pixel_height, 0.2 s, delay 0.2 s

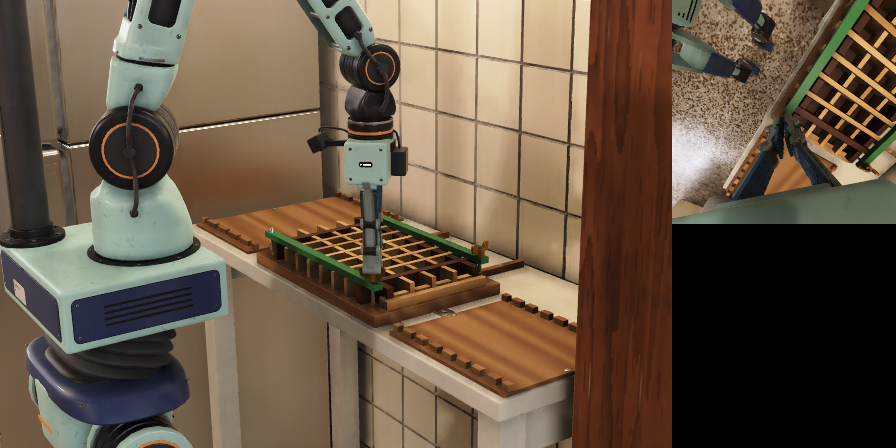R 39 502 1465, 0 100 0, 18 0 98, 3. Base. Camera 590, -1 29 96, 100 3 0

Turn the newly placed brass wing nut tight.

R371257090500603500497
